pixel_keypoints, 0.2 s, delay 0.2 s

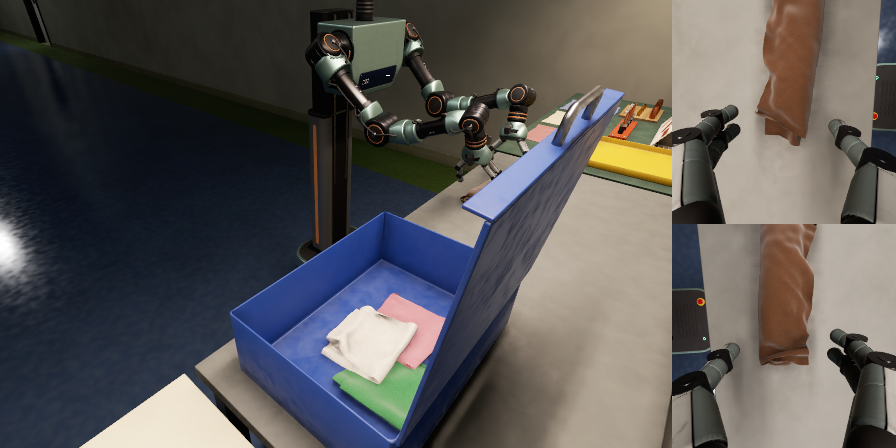R 456 -134 1267, 28 69 67, 74 29 -61, 100, tips 0 -59 146, 12 58 146, -12 57 147. L 597 -207 1384, -14 96 22, -72 -25 64, 100, tips 0 59 145, 12 -58 147, -12 -58 147. Base. Camera 1458, 0 -84 -54

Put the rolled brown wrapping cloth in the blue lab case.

R639392501621431503659446500t500500500i500500501m500500500 L677360494651407500685418503t500500499i500499500m500500499 B500500500
